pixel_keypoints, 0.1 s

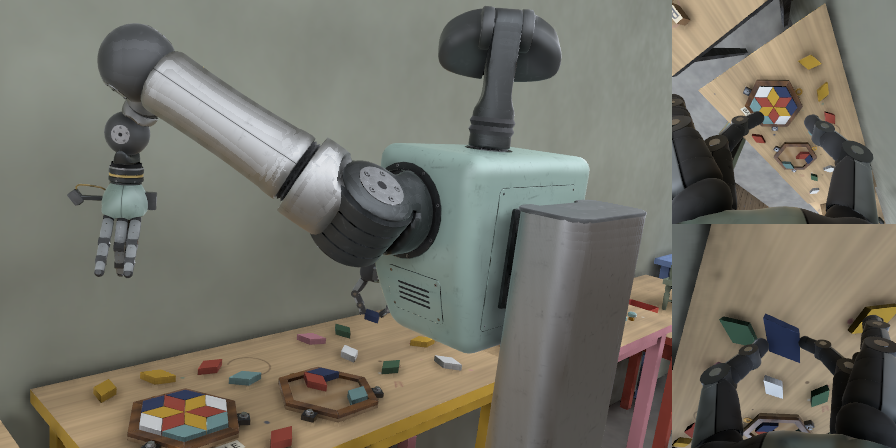R 99 232 1747, -10 97 21, 98 13 -14, 34, tips 0 -27 145, 23 90 139, 0 25 146, -23 90 139. L -386 69 1181, -9 98 20, -15 -21 97, 47, tips 0 34 145, 23 -103 129, 0 -31 147, -23 -103 129. Base. Camera 646, 10 -97 -20

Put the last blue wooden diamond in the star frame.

R531568473520633473534636472t500505499i500495502m500491498r500496503 L290458501292549498285561503t500500500i500500500m500500500r500500500 B500500500
